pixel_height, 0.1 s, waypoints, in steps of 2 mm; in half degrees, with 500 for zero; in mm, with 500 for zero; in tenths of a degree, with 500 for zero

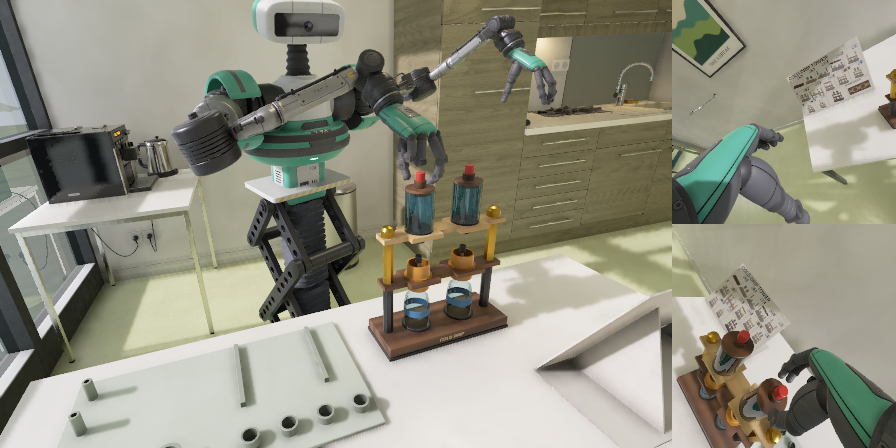R 150 194 699, 4 100 -4, 68 -5 -73, 45, tips 15 17 125, 24 76 125, 6 78 125, -10 41 65, -22 40 58. L 520 104 1096, 0 100 0, -61 0 79, 96, tips 15 12 123, 21 -106 124, 4 -106 125, -13 -107 122, -28 -104 102. Base. Camera 1309, -2 38 92, 100 5 0

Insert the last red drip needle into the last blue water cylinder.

R417153577500500501499t500500500i500500500m500499500r500500499l501500501 L523098603500499500500 B500500500
